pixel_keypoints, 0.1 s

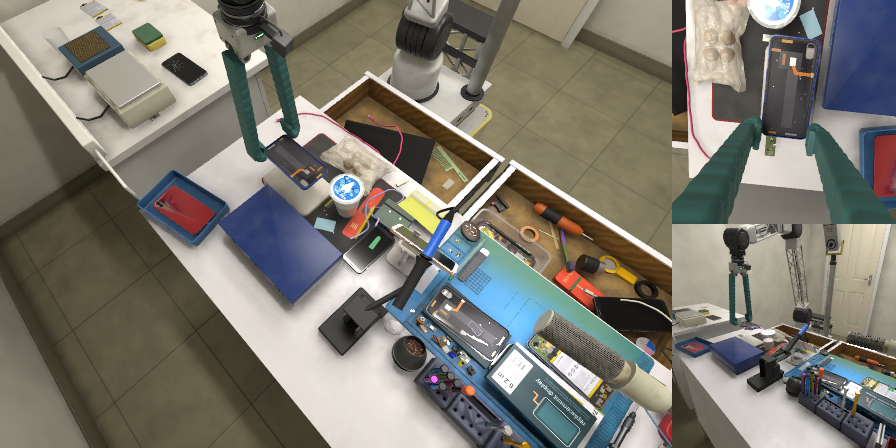R -145 -199 760, -4 35 93, -72 64 -27, 71. Camera 728, -4 -44 -90

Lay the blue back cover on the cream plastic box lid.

R431334546451369538425398541
